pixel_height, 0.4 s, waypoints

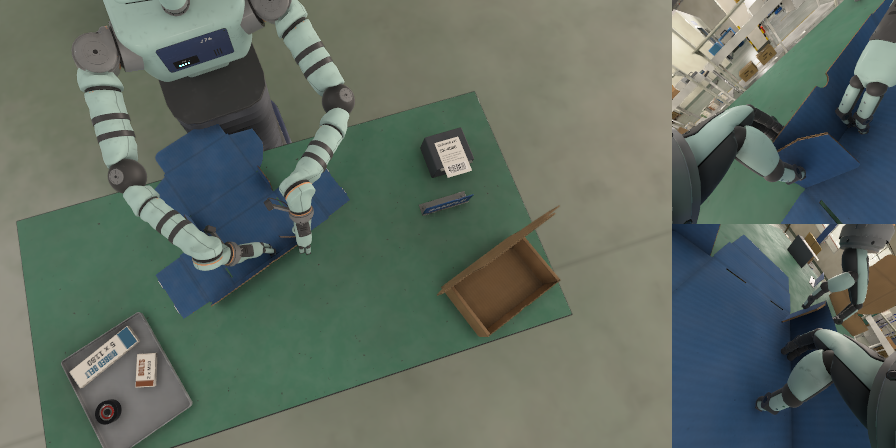R -227 1244 225, 2 100 -1, 98 -2 20, 67, tips 13 -1 104, 18 79 106, 3 79 105. L -98 1204 248, -13 99 -4, -33 0 95, 32, tips 9 -8 104, 18 -54 105, 4 -52 105. Base. Camera 1259, 0 97 25, 100 0 0

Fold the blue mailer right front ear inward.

R257253008500500500497t501504500i500500500m499501500 L299244054500498501491t504499499i500506500m500508500 B500500500
